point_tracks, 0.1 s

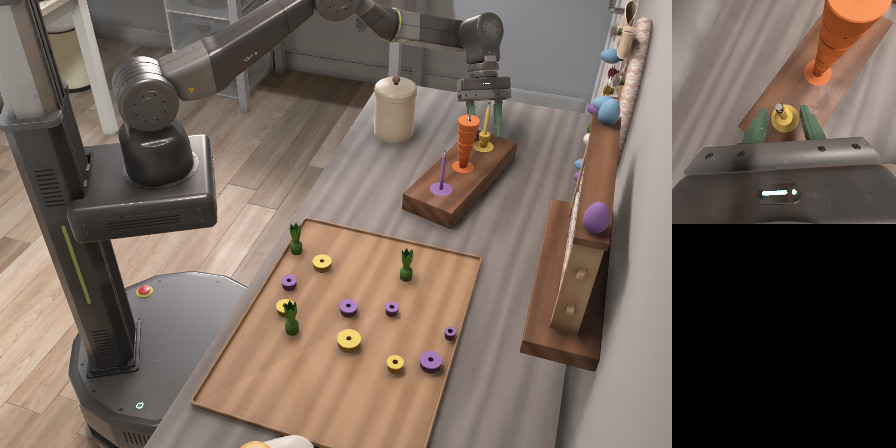R 337 -207 1565, 5 100 8, -100 5 -5, 45. Base. Camera 934, -1 -77 -64
0: (482.5, 77.9, 1.555)
1: (498.4, 130.9, 1.567)
2: (470.0, 132.3, 1.564)
base: (0.000, 0.000, 0.000)

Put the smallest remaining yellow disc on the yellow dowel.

0: (483.1, 73.9, 1.549)
1: (499.1, 127.3, 1.560)
2: (470.6, 128.6, 1.557)
